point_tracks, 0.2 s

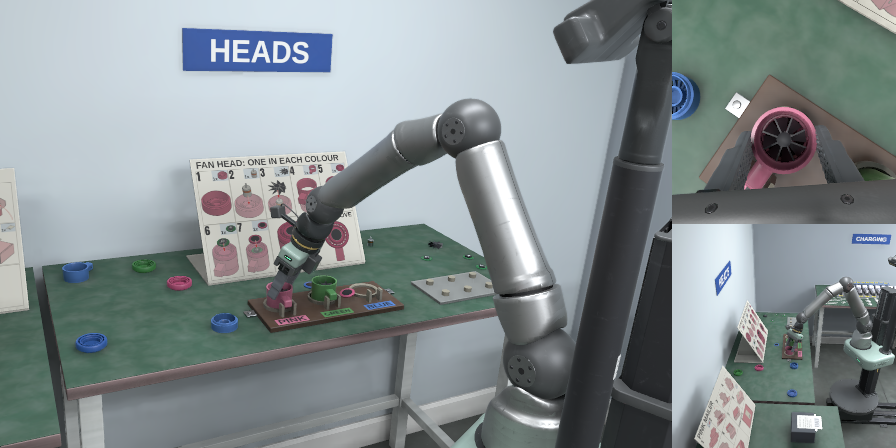R -118 136 1407, -43 78 45, 42 -27 87, 55. Base. Camera 644, 6 -94 -32
0: (303.0, 243.5, 1.353)
1: (271.4, 292.8, 1.375)
2: (288.5, 280.4, 1.440)
base: (0.000, 0.000, 0.000)

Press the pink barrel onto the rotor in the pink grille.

0: (302.0, 243.7, 1.354)
1: (269.6, 294.8, 1.370)
2: (289.9, 280.1, 1.447)
